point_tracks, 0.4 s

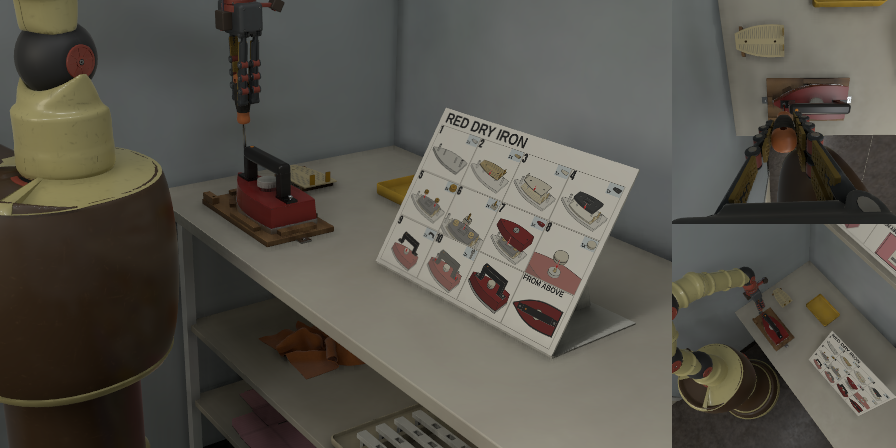R -185 -262 1903, 0 93 37, 58 30 -76, 30. Base. Camera 701, 1 -93 -37
0: (239.6, 30.3, 1.858)
1: (235.3, 88.5, 1.922)
2: (248.1, 93.6, 1.884)
base: (0.000, 0.000, 0.000)

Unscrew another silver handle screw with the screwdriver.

0: (239.4, 29.0, 1.860)
1: (245.3, 87.3, 1.922)
2: (237.5, 92.1, 1.885)
